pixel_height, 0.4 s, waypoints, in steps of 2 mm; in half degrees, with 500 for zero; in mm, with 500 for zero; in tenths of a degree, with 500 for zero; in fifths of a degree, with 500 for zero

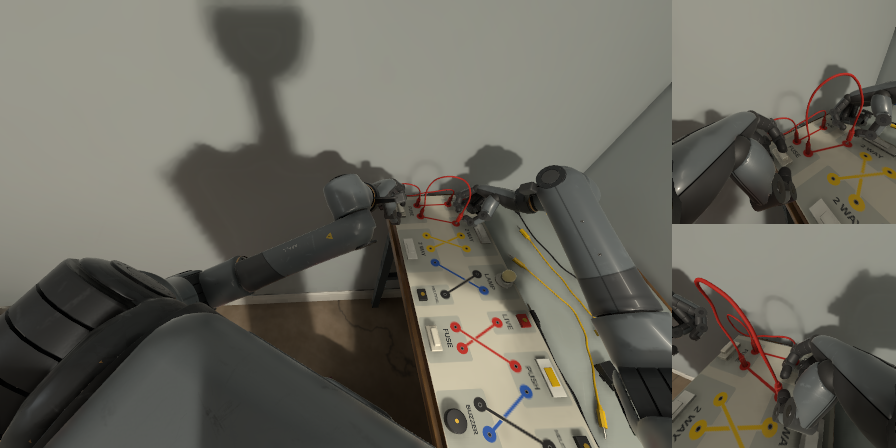R 316 523 426, -59 79 -16, -11 12 99, 5, tips 17 31 108, 25 61 108, 6 44 72, -13 40 64. L 151 488 415, 54 84 -6, -20 6 -98, 9, tips 17 -28 107, 26 -65 109, 6 -43 75, -13 -40 67. Base. Head 28 52. Camera 1392, -2 79 61, 100 2 0

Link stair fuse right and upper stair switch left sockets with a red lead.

R461212442516501453499t500500500i500500500m500500502r500500502 L399211452500500500499t500500500i500500500m500500500r500500500 B500500500
